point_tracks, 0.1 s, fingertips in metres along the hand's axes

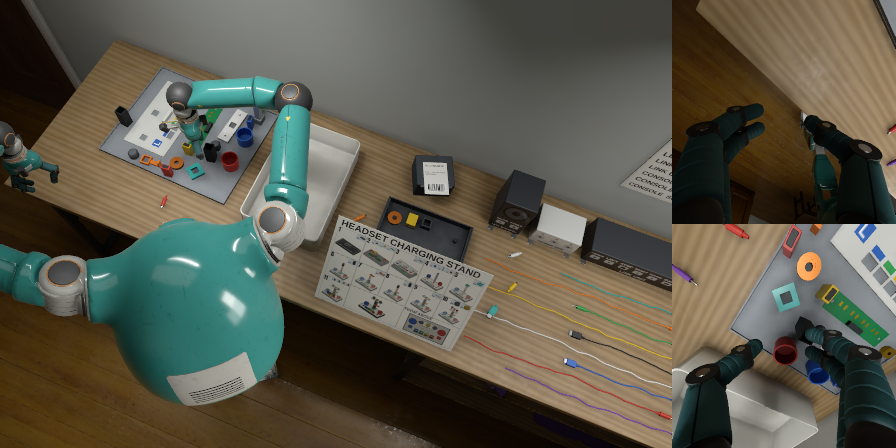R -408 -231 1556, -4 41 91, -29 -88 39, 47, tips 0 -33 146, 12 31 147, -12 31 147. L -831 -117 1480, -6 41 91, 94 -28 19, 44, tips 0 31 145, 12 -30 146, -12 -29 146. Base. Camera 1492, 6 -41 -91
0: (188.9, 121.4, 1.446)
1: (199.6, 154.6, 1.543)
2: (195.4, 136.1, 1.569)
3 thumb: (0.000, -0.033, 0.146)
4 index: (0.012, 0.031, 0.147)
5 middle: (-0.012, 0.031, 0.147)
10: (19.8, 159.2, 1.371)
11: (52.4, 178.5, 1.486)
12: (28.7, 184.5, 1.474)
13 thumb: (0.000, 0.031, 0.145)
14 index: (0.012, -0.030, 0.146)
15 middle: (-0.012, -0.029, 0.146)
base: (0.000, 0.000, 0.000)

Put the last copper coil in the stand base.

0: (187.5, 121.7, 1.449)
1: (198.2, 154.9, 1.545)
2: (194.0, 136.2, 1.571)
4 index: (0.012, 0.032, 0.147)
5 middle: (-0.012, 0.032, 0.147)
10: (19.9, 159.2, 1.371)
11: (52.5, 178.5, 1.486)
12: (28.7, 184.5, 1.474)
